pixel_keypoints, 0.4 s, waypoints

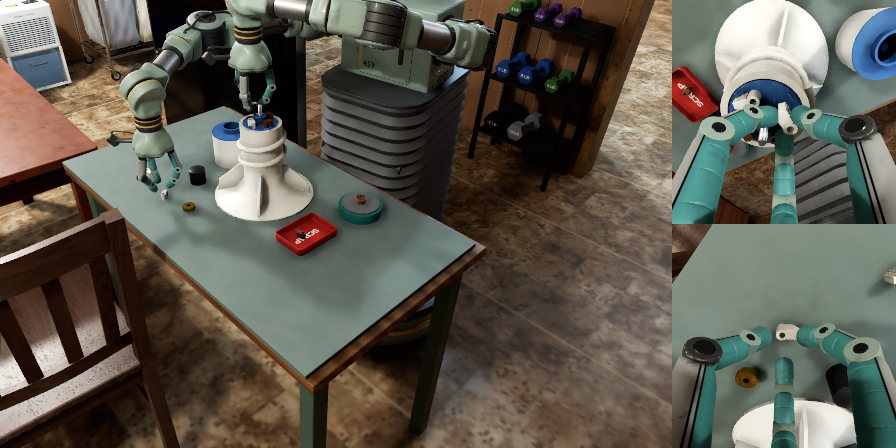R -432 -102 1333, -4 80 60, 46 -52 72, 26, tips 0 -21 147, 19 10 147, -18 11 147. L -193 -280 1262, -3 78 63, -71 -46 53, 13, tips 0 16 147, 12 -6 147, -12 -7 147. Base. Camera 1550, 3 -80 -61

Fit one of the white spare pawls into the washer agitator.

R316372500318443500331430500t500500500i500500500m500500500 L415250505415323501420327507t500498499i498502499m501502499
